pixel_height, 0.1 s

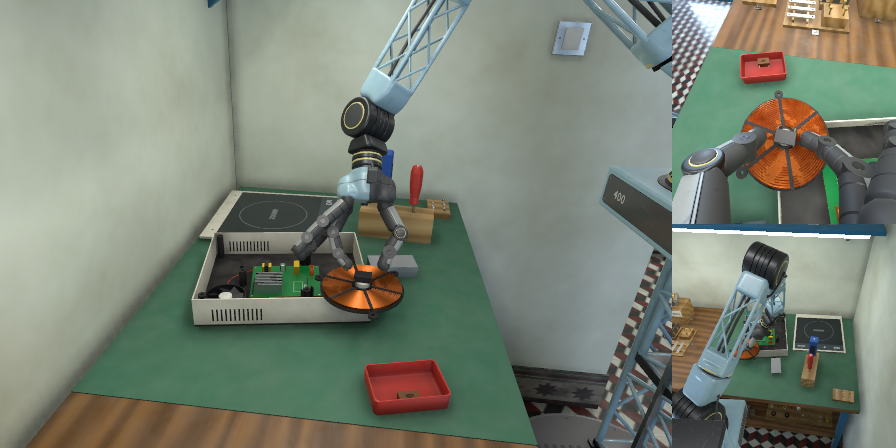R 72 434 763, 0 79 -61, -100 1 2, 45, tips 0 -35 176, 30 124 157, 0 33 178, -30 122 159. Base. Camera 557, 2 43 90, 100 -4 0

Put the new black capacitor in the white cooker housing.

R364258120476512503501t500500500i500500501m500500500r500503497
